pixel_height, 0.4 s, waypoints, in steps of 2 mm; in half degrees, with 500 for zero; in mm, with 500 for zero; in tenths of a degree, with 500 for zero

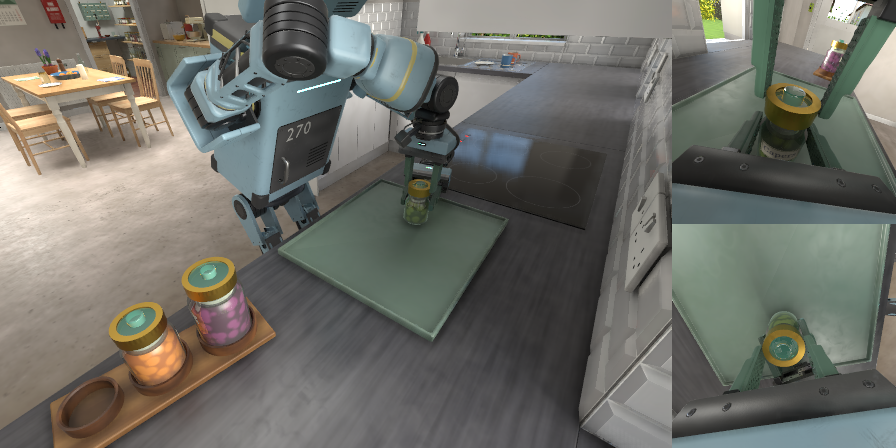R 195 363 685, 0 100 2, -79 -1 61, 54. L 194 414 684, -42 26 -87, -90 0 44, 59. Base. Camera 1381, -1 57 82, 100 2 0

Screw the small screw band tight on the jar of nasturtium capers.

R419184508500500500512 L416201483500500499490
